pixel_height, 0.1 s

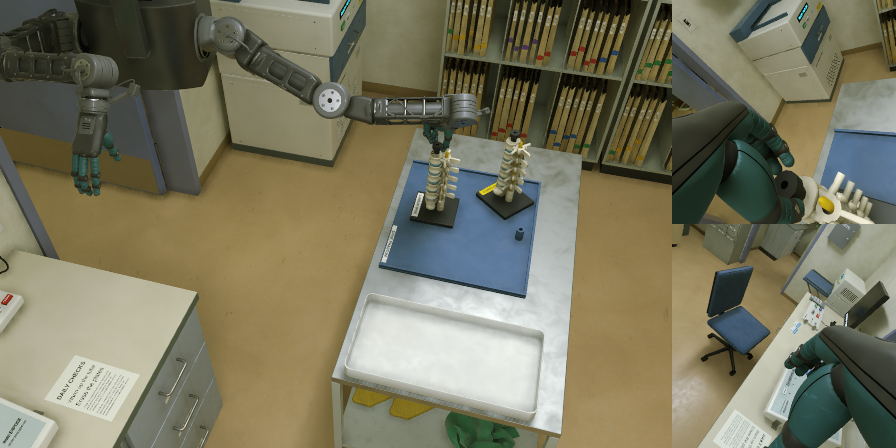R -534 1015 1131, 2 100 -3, -21 -3 -98, 96, tips 15 -12 123, 21 106 124, 4 106 125, -13 107 122. L 277 1313 1574, -1 100 0, 48 0 -88, 33, tips 15 -23 124, 23 -71 125, 7 -71 125, -10 -40 66. Base. Camera 1604, -1 72 69, 100 2 0

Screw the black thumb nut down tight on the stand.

R104172589500500500500t500500500 L437143289500479500499t500500500i500500500m500501500r500500500 B500500500
